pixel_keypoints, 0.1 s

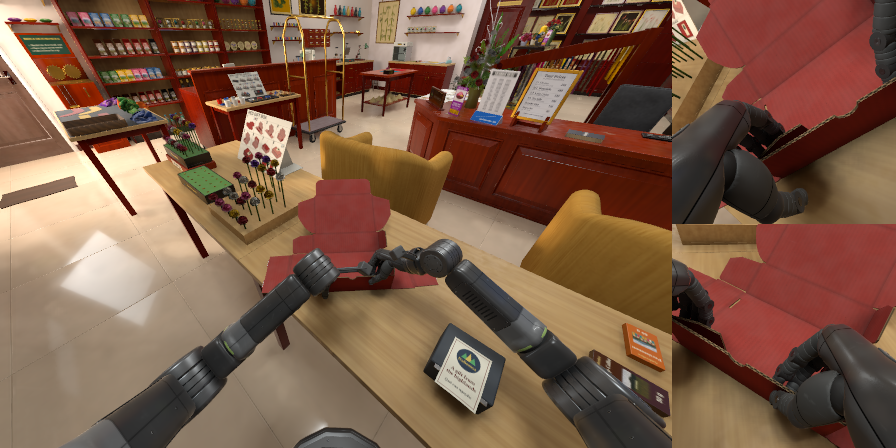R 102 160 654, -46 77 44, -27 -59 76, 0, tips 15 40 124, 21 53 125, 4 50 123, -13 48 121, -28 51 110. L -33 175 642, 0 77 64, 10 64 -77, 48, tips 15 -16 124, 21 -79 126, 4 -78 125, -12 -78 121, -27 -80 109. Base. Head 2 38. Camera 1400, 0 -77 -64

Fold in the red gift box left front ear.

R557538503535586503532578503t501529485i499487494m501491495r501497498 L480544512482599517482574506t500500501i500501500m501500500r500500500l500500501 B500500500
